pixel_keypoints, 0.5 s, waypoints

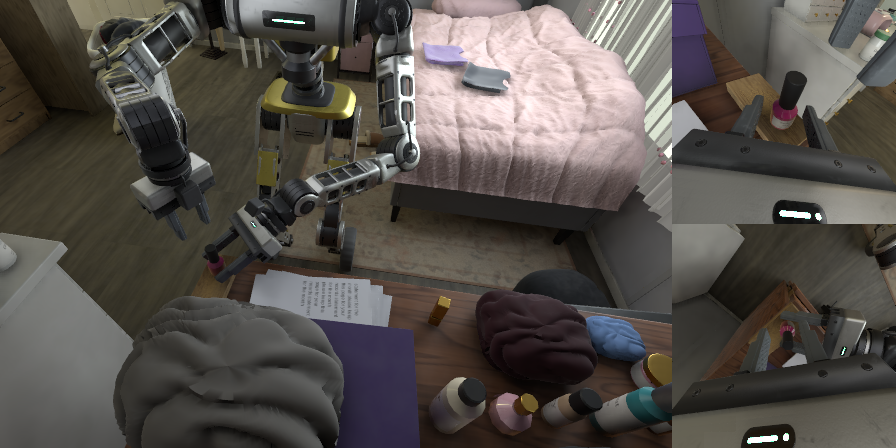R -260 1 606, -4 66 75, 62 -57 54, 40. L -234 79 653, -76 64 -11, -59 -62 52, 54. Camera 589, 4 -67 -74

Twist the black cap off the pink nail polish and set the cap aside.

R354451495358539495385510495 L428501500
